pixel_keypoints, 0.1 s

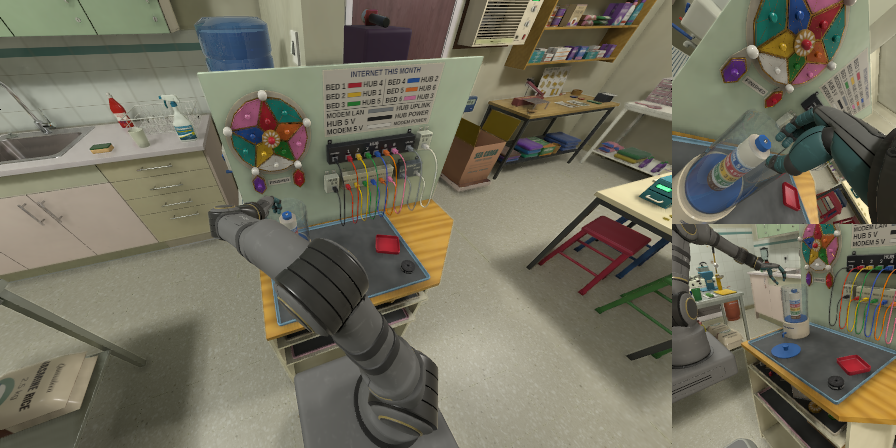R -191 -25 687, 12 40 91, 29 -89 36, 23, tips 13 21 105, 18 57 105, 4 57 105. Base. Head -18 44. Camera 765, 0 -72 -69

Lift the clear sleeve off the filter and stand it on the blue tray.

R421460510436497511440482506t500501500i500499500m500499500 B500500500 E501500
